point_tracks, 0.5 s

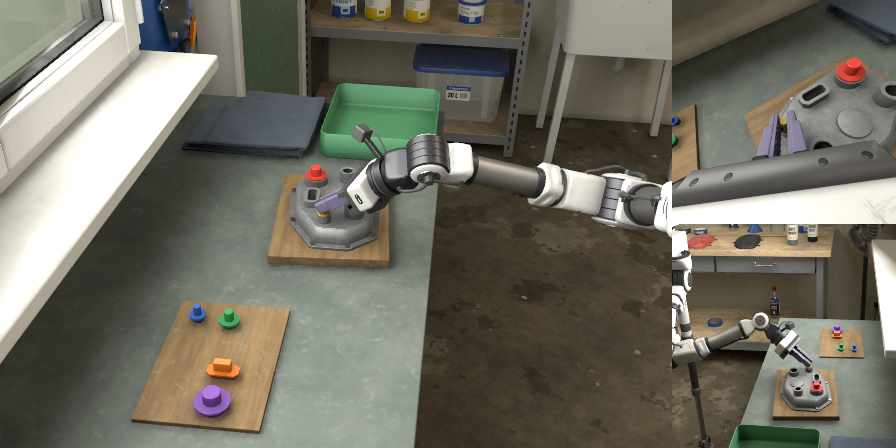R -19 -36 1380, -74 31 60, 41 -50 76, 10. Base. Camera 821, 1 -84 -55
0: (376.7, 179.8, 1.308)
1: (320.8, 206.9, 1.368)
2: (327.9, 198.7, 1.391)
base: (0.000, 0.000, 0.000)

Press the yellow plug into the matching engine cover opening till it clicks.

0: (374.1, 189.7, 1.321)
1: (321.5, 216.9, 1.386)
2: (326.2, 211.4, 1.401)
